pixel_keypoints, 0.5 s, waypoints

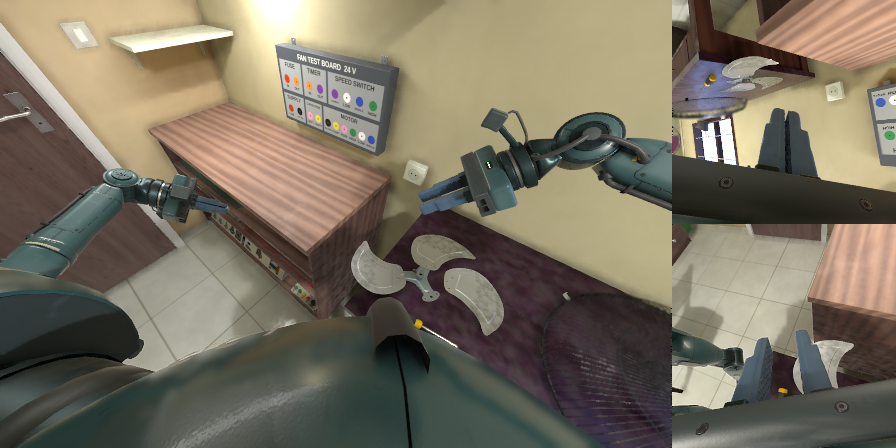R 168 -42 420, -76 31 58, 19 -73 65, 24. L -308 -42 616, 86 22 47, 4 -93 37, 2. Base. Head 11 49. Camera 1396, 0 -66 -75

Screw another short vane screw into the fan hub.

R597442765545484734547465720 L409490501456478473456484476 B500500500 E500499
